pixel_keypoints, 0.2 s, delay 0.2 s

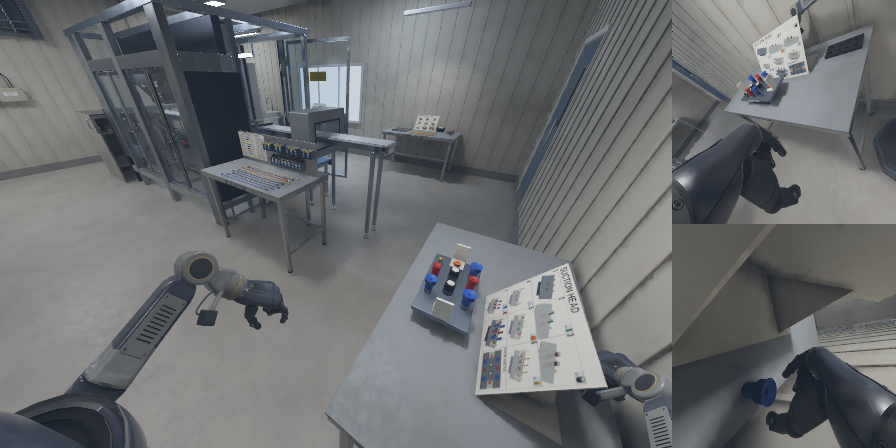R 726 427 609, 50 75 43, 8 -54 84, 35, tips 15 13 124, 16 82 126, 6 44 74, -10 40 66, -21 39 59. L -169 253 577, 0 84 54, -96 15 -23, 29, tips 15 -16 124, 15 -77 125, 6 -44 74, -10 -40 66, -21 -39 60. Base. Camera 765, 0 -84 -54

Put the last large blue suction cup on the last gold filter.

R757708529764753534750726519t500507500i500492500m500500499l500500500 L426597502423648500446640503t500500500i500499500m500501500r500500500l500500500
